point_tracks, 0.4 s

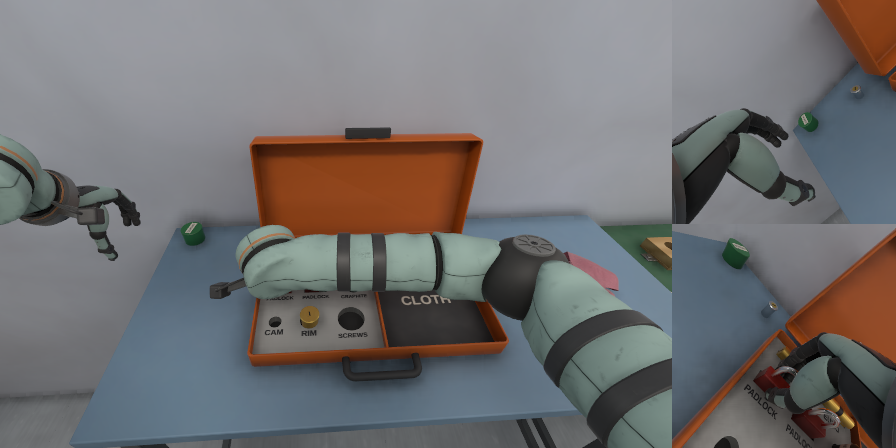R -103 109 577, -2 73 69, -10 -68 72, 11, tips 12 26 104, 17 50 105, 3 50 105. L -333 18 490, -1 73 68, 6 68 -73, 60, tips 13 -3 105, 18 -76 106, 3 -76 106. Base. Camera 492, 1 -77 -64
0: (270.9, 237.0, 0.495)
1: (278.7, 289.7, 0.566)
2: (279.3, 275.7, 0.588)
3: (0.012, 0.026, 0.104)
4: (0.017, 0.050, 0.105)
5: (0.003, 0.050, 0.105)
10: (79.2, 169.7, 0.408)
11: (109.2, 254.2, 0.461)
12: (131.7, 217.5, 0.519)
13: (0.013, -0.003, 0.105)
14: (0.018, -0.076, 0.106)
15: (0.003, -0.076, 0.106)
base: (0.000, 0.000, 0.000)

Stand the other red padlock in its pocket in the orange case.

0: (270.9, 236.9, 0.495)
1: (278.7, 290.2, 0.565)
2: (279.3, 275.2, 0.589)
3: (0.012, 0.024, 0.104)
4: (0.017, 0.052, 0.105)
5: (0.003, 0.051, 0.105)
10: (106.6, 167.4, 0.451)
11: (135.2, 245.3, 0.503)
12: (144.2, 212.3, 0.561)
13: (0.013, -0.001, 0.105)
